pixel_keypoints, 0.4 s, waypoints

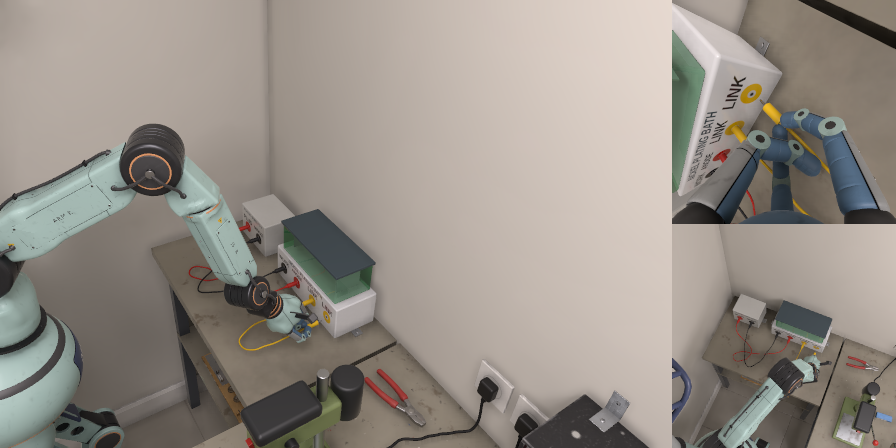R -76 255 1349, 45 45 77, -68 73 -3, 14, tips 0 29 102, 9 -1 142, -8 -1 142. Camera 1047, 6 -81 -58

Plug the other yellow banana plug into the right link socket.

R443629501473646501466658501t500499501i486499492m514499492
